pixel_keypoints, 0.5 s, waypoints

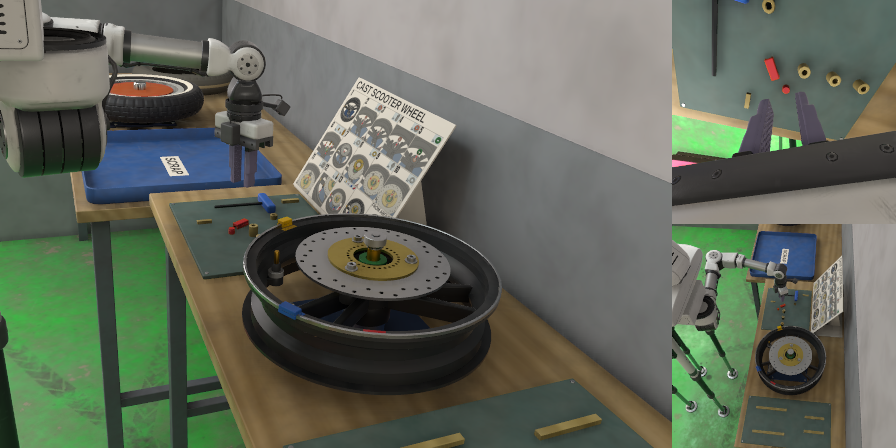R -181 -89 1242, -8 92 39, 78 30 -55, 26. Base. Camera 541, 8 -91 -40

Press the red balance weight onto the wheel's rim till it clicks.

R407385537397466535414475537 B500500500
